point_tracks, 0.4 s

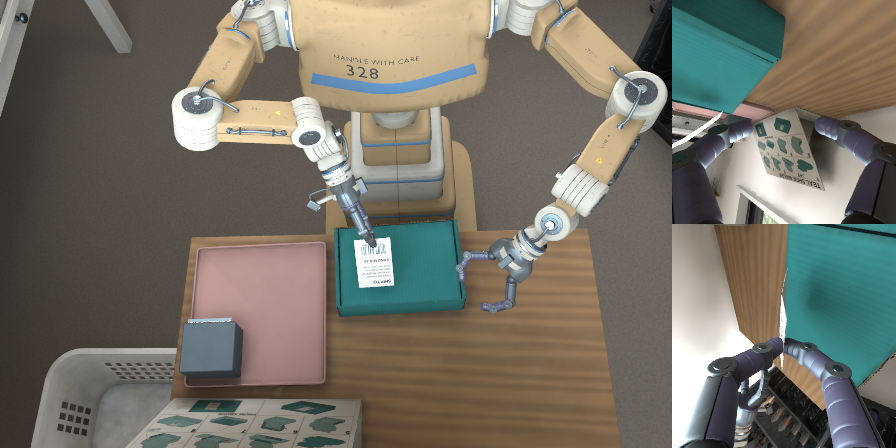R 75 33 1343, 44 84 30, 6 -37 93, 0, tips 0 -7 145, 0 4 146. L 280 141 1309, -55 63 55, 57 76 -30, 57, tips 0 37 137, 0 -36 137. Base. Camera 2155, -11 -42 -90
0: (345.6, 190.0, 1.307)
1: (370.6, 240.8, 1.334)
2: (370.7, 237.1, 1.352)
3: (0.000, -0.007, 0.145)
4: (0.000, 0.004, 0.146)
10: (512.3, 256.9, 1.243)
11: (483.2, 306.9, 1.298)
12: (459.4, 277.2, 1.321)
13: (0.000, 0.037, 0.137)
14: (0.000, -0.036, 0.137)
base: (0.000, 0.000, 0.000)

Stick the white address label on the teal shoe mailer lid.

0: (370.4, 193.9, 1.325)
1: (395.0, 243.0, 1.356)
2: (394.6, 239.1, 1.375)
3: (0.000, 0.015, 0.132)
4: (0.000, -0.027, 0.125)
10: (507.2, 256.6, 1.246)
11: (478.2, 306.6, 1.300)
12: (455.1, 276.6, 1.325)
13: (0.000, 0.037, 0.136)
14: (0.000, -0.037, 0.137)
